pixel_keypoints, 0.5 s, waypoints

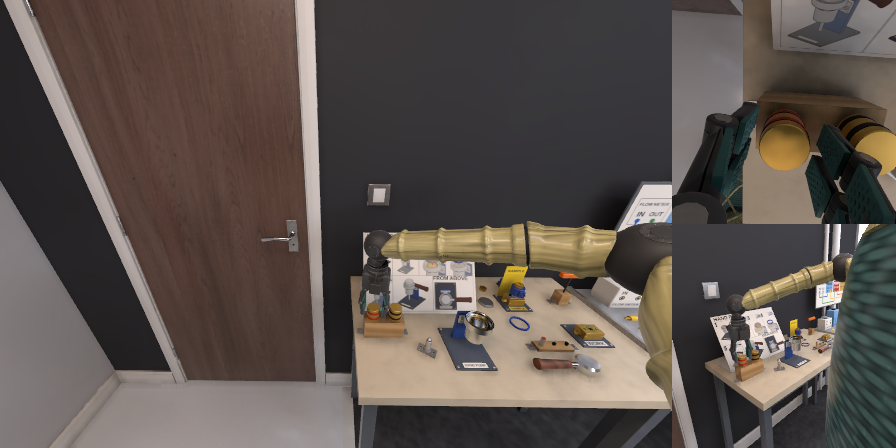R 122 269 771, 0 90 43, 97 10 -21, 54. Base. Camera 1482, 0 -91 -42

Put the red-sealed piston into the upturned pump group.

R539577500533621494540623507 B500500500
